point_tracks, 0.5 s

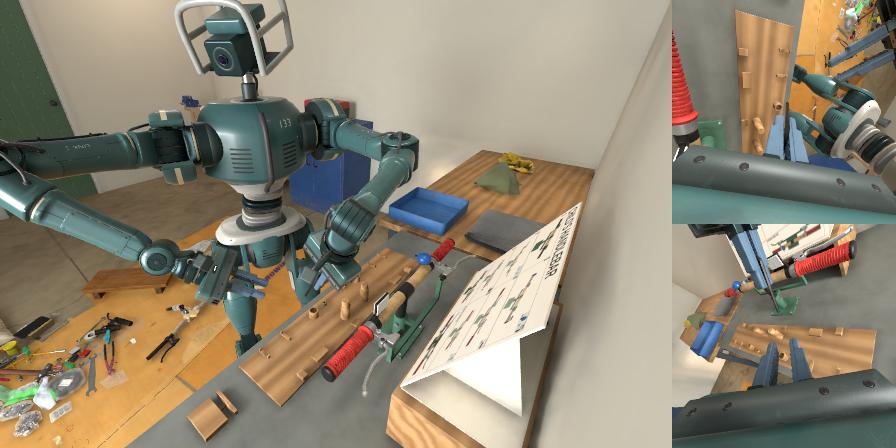R -167 143 676, 86 37 35, -12 81 -58, 17. L -38 123 651, -32 61 73, -61 -72 33, 4. Base. Camera 656, 0 -87 -49
0: (204.9, 270.2, 0.634)
1: (261.7, 279.9, 0.687)
2: (257.4, 295.4, 0.665)
10: (334.9, 250.2, 0.564)
11: (313.6, 276.4, 0.655)
12: (320.4, 285.2, 0.647)
base: (0.000, 0.000, 0.000)

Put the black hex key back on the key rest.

0: (204.9, 270.2, 0.634)
1: (261.8, 279.8, 0.687)
2: (257.4, 295.6, 0.665)
10: (334.8, 267.0, 0.585)
11: (304.4, 284.2, 0.672)
12: (310.8, 290.9, 0.671)
